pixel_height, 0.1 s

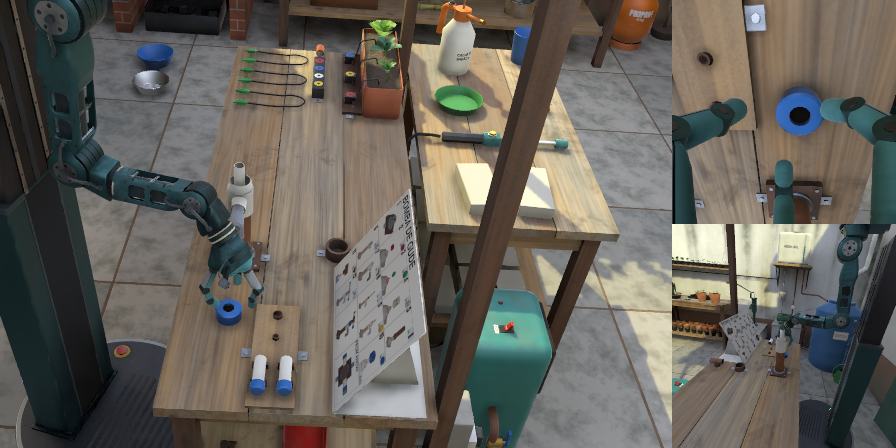R -141 1170 1114, 6 100 -2, -85 6 52, 73, tips 0 -45 152, 39 22 152, -39 22 152. Base. Camera 1253, 5 65 76, 100 -7 0

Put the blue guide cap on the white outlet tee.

R228297061502499506501t500500500i500500500m500500500 B500500500
